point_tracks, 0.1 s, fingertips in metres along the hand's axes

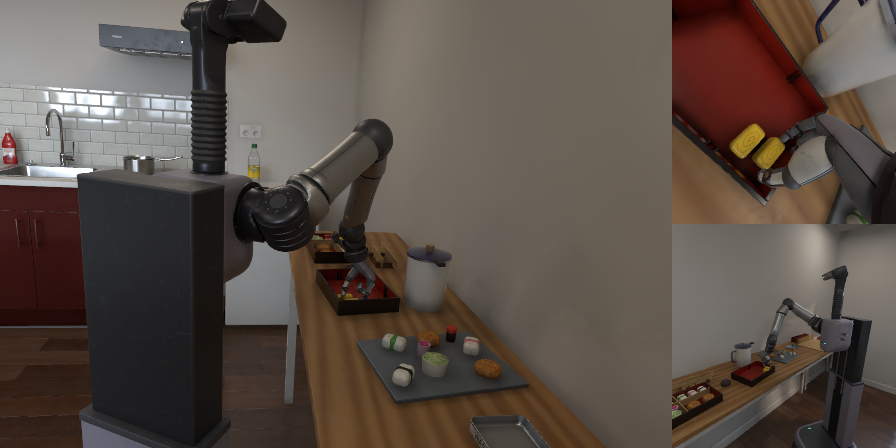R 49 202 1309, -42 90 12, 87 35 35, 30, tips 13 10 105, 13 68 105, 5 36 63, -8 34 55. Base. Camera 557, 7 -97 -25
0: (370.9, 256.9, 1.295)
1: (344.9, 292.6, 1.300)
2: (360.2, 298.0, 1.318)
3 thumb: (0.013, 0.010, 0.105)
4 index: (0.013, 0.068, 0.105)
5 middle: (0.005, 0.036, 0.063)
6 ring: (-0.008, 0.034, 0.055)
base: (0.000, 0.000, 0.000)

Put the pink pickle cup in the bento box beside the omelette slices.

0: (368.4, 256.9, 1.293)
1: (342.3, 292.7, 1.298)
2: (357.8, 298.1, 1.316)
3 thumb: (0.013, 0.009, 0.105)
4 index: (0.013, 0.069, 0.105)
5 middle: (0.005, 0.036, 0.062)
